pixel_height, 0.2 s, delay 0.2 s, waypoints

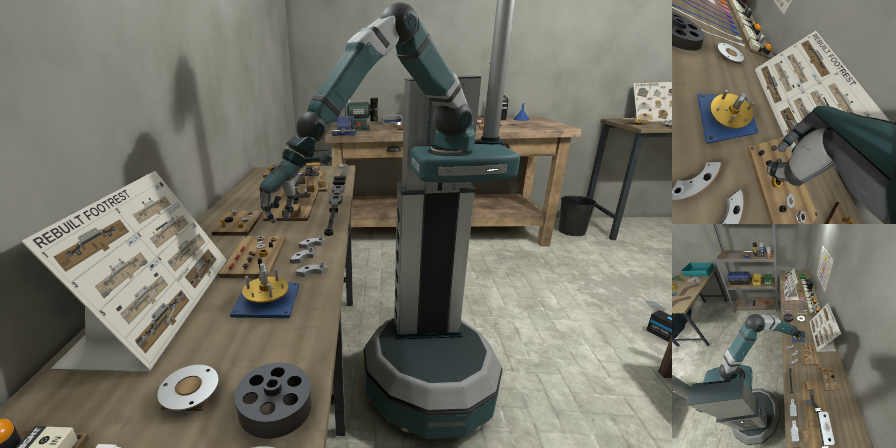R -157 357 911, 0 100 0, -86 0 -51, 11, tips 15 28 124, 15 64 125, 6 44 74. Base. Camera 508, -2 39 92, 100 4 0

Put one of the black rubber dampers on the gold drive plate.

R278215151500500500500t500499500i500500500m500500500 B488500498
